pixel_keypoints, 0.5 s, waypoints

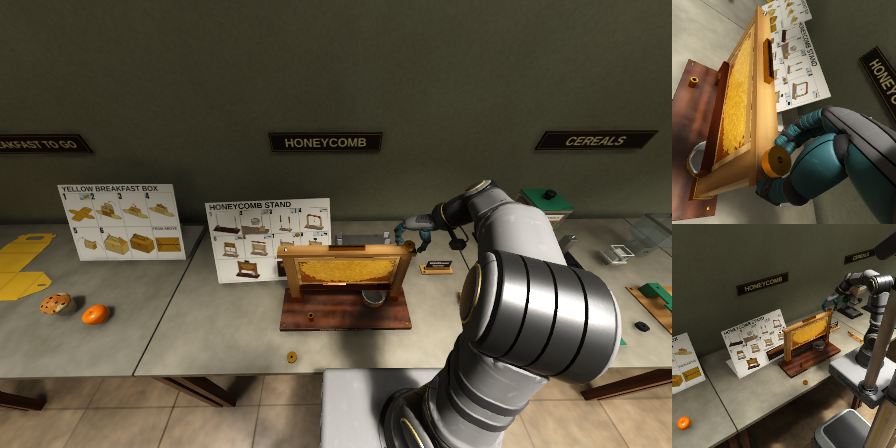R 196 56 630, 1 72 69, -83 -38 41, 40, tips 12 13 104, 20 66 105, 5 66 105. Base. Head 0 45. Camera 783, 0 -71 -71

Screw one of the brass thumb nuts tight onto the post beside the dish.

R583479499578523536566535466t501505500i500493500m500493500 B500500500 E500500
